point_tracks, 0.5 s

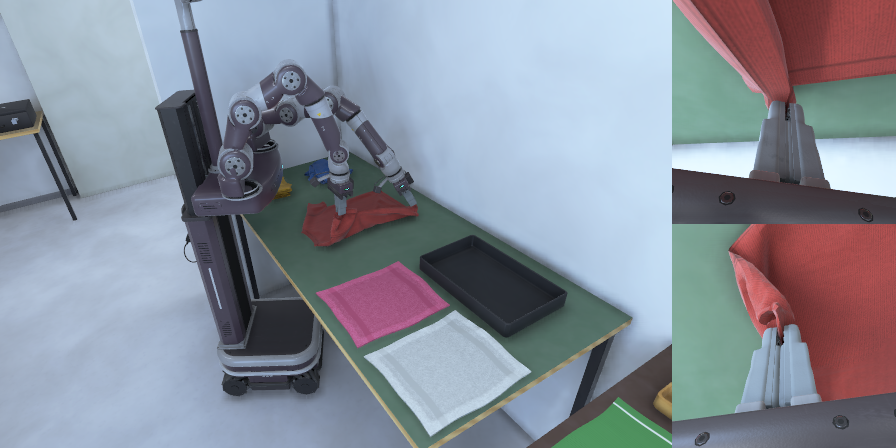R 17 -48 1480, 4 83 56, -48 -48 74, 4. L 294 -86 1632, 54 70 47, -7 -51 85, 2. Base. Camera 1629, -7 -85 -52
0: (338.7, 179.0, 1.413)
1: (341.6, 210.9, 1.472)
2: (338.2, 207.8, 1.489)
10: (396.6, 177.2, 1.576)
11: (410.6, 199.4, 1.641)
12: (411.9, 202.0, 1.623)
base: (0.000, 0.000, 0.000)

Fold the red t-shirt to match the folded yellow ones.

0: (332.5, 179.2, 1.452)
1: (334.9, 209.8, 1.514)
2: (332.1, 207.1, 1.529)
10: (393.9, 176.4, 1.590)
11: (407.9, 198.2, 1.656)
12: (409.3, 201.1, 1.635)
